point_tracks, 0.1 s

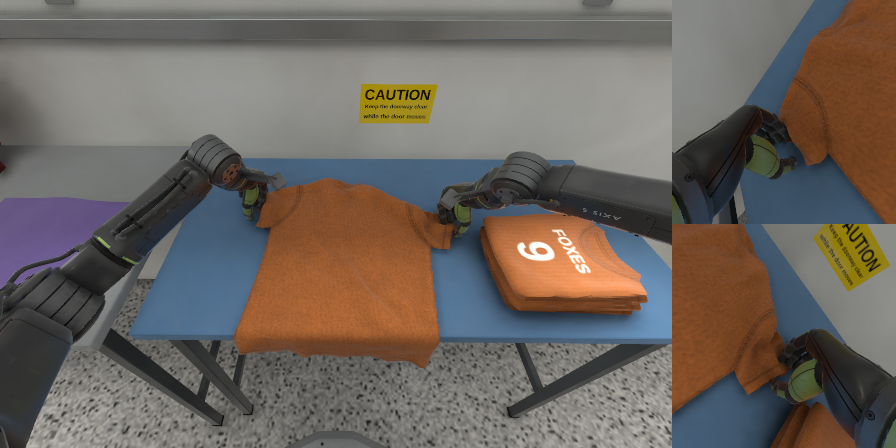R 256 4 667, 8 71 70, -25 -66 71, 29, tips 15 25 124, 21 69 126, 4 69 125, -12 70 122, -28 72 109. L -190 -35 704, -15 70 70, -21 67 -71, 30, tips 15 -24 125, 21 -69 125, 4 -69 125, -13 -70 122, -28 -72 110. Base. Head 0 47. Camera 1269, 0 -68 -73
0: (461.9, 181.2, 0.583)
1: (456.5, 232.6, 0.650)
2: (444.8, 217.8, 0.684)
3: (0.015, 0.025, 0.124)
4: (0.021, 0.069, 0.126)
5: (0.004, 0.069, 0.125)
6: (-0.012, 0.070, 0.122)
7: (-0.028, 0.072, 0.109)
10: (251.1, 165.5, 0.620)
11: (249.1, 215.1, 0.686)
12: (257.7, 201.5, 0.722)
13: (0.015, -0.024, 0.125)
14: (0.021, -0.069, 0.125)
15: (0.004, -0.069, 0.125)
16: (-0.013, -0.070, 0.122)
17: (-0.028, -0.072, 0.110)
base: (0.000, 0.000, 0.000)
head: (0.002, 0.819)

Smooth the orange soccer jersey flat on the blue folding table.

0: (462.0, 181.7, 0.586)
1: (456.9, 233.1, 0.652)
2: (445.1, 218.2, 0.687)
4: (0.021, 0.071, 0.126)
5: (0.004, 0.070, 0.125)
7: (-0.028, 0.071, 0.109)
10: (249.7, 166.1, 0.622)
11: (247.2, 215.7, 0.687)
12: (256.0, 202.3, 0.723)
14: (0.022, -0.069, 0.125)
15: (0.004, -0.069, 0.126)
16: (-0.012, -0.070, 0.122)
17: (-0.028, -0.071, 0.109)
head: (0.000, 0.820)
